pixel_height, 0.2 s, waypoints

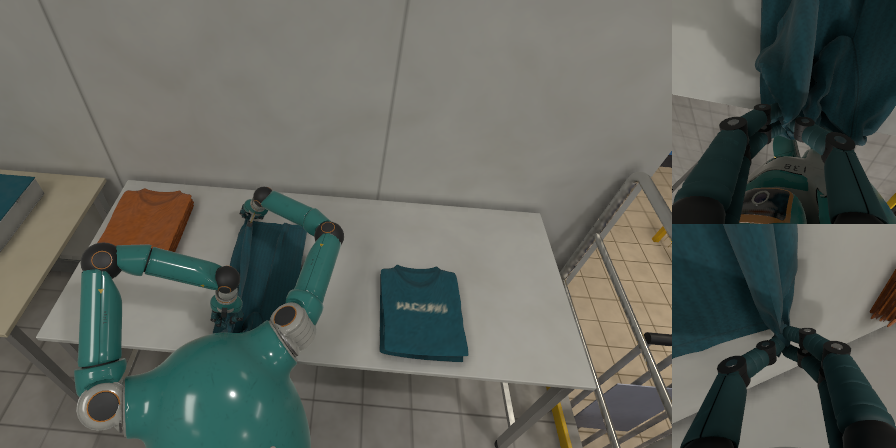R -290 1270 1171, -34 85 40, -91 -40 6, 0, tips 0 -7 147, 12 7 147, -12 5 147. L -292 1214 673, -15 99 1, 99 15 0, 0, tips 0 9 146, 12 -4 147, -12 -4 147. Base. Camera 1332, 3 74 67, 100 -4 0

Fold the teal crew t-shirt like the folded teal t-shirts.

R251216054500500505500t500519490i500486494m500487494 L232324098501498502501t500470481i500525486m500524486 B500500500
